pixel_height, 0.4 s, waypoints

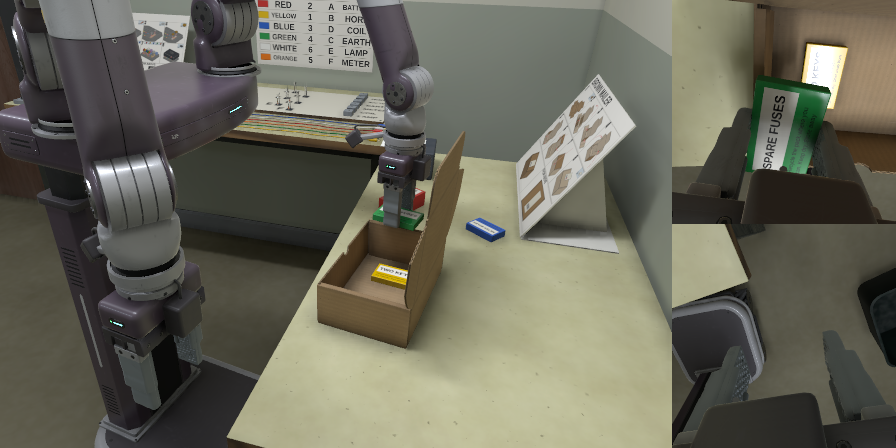R -178 418 408, 0 100 1, -41 0 -91, 60. L 118 429 810, 1 100 1, -49 1 -87, 49. Base. Camera 549, 1 49 87, 100 -1 0

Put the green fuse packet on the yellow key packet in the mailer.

R168371131 L398226114499490500487 B500500500
